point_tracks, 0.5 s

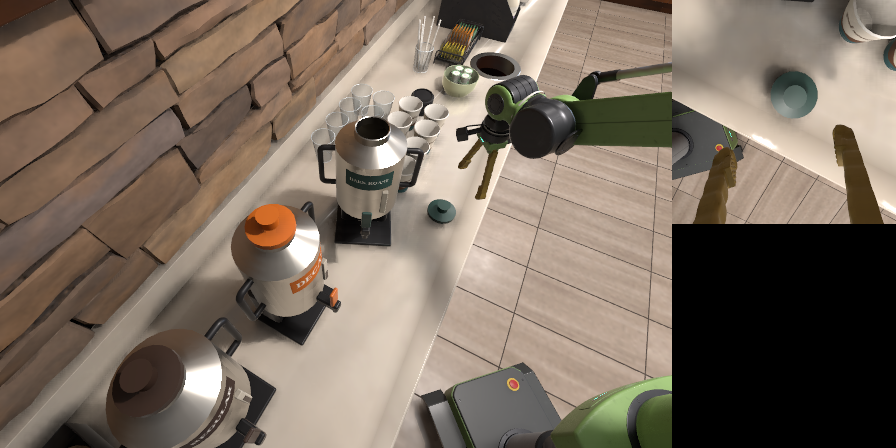R 367 -119 908, 2 55 83, -20 -81 54, 96. Camera 875, -1 -55 -83
0: (486.8, 145.8, 0.808)
1: (480.3, 195.4, 0.877)
2: (462.1, 163.5, 0.940)

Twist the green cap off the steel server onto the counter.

done
